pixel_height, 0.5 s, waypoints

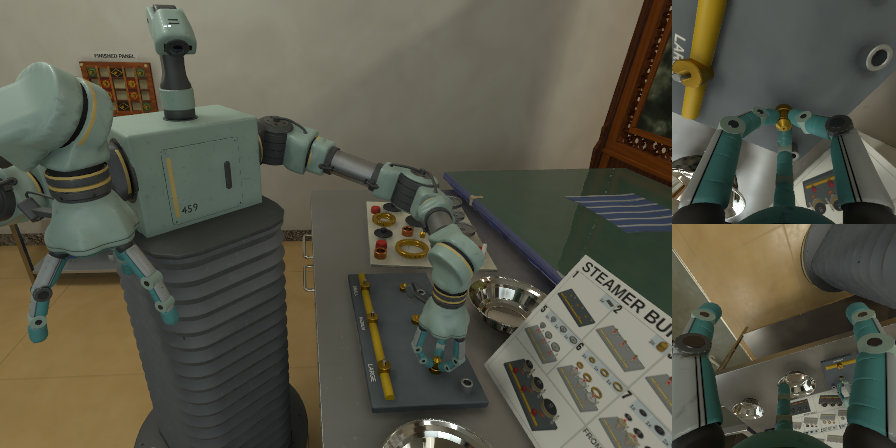R -274 325 409, 0 100 0, 72 0 69, 142, tips 0 -82 147, 71 41 147, -71 41 147. L 215 594 584, 0 100 0, 42 0 91, 11, tips 0 14 146, 12 -7 146, -12 -6 146. Base. Camera 641, 1 45 89, 100 -2 0

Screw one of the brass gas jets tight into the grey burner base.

R114300317 L436359047500653499489t500485492i481512487m521509487 B500500500
